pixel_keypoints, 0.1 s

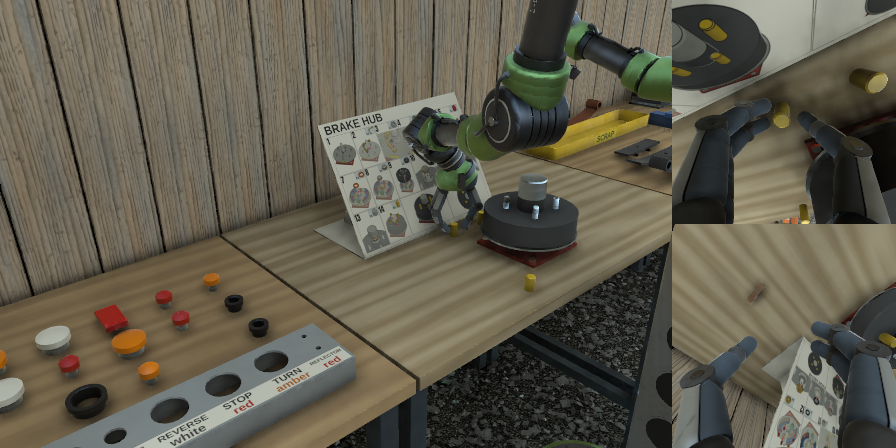R 491 -251 1456, 4 91 42, -2 42 -91, 59, tips 0 -39 145, 12 38 146, -12 37 146. L 269 0 1354, 5 91 42, 99 -10 9, 29, tips 0 24 146, 12 -22 147, -12 -22 147. Base. Camera 618, -5 -90 -43

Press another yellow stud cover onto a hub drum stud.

R704271500694338502704353498t500500500i500500500m500500500 L619424500625497500609500500t500494500i500505500m500505500 B500500500
